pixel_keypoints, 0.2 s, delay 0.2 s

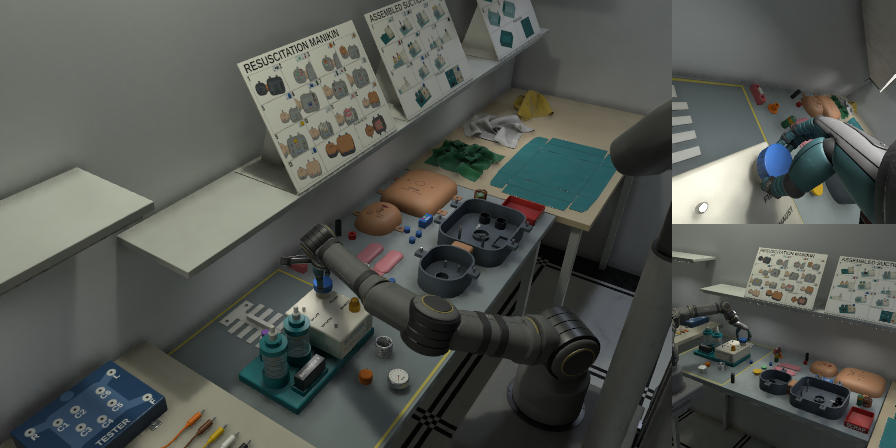R -32 139 1422, 0 84 54, 15 -54 83, 39, tips 12 12 104, 21 63 106, 6 64 105. Base. Camera 1018, 0 -84 -55

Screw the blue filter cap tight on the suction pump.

R485524499481598498491574501t501497500i500504500m501503500 B500500500
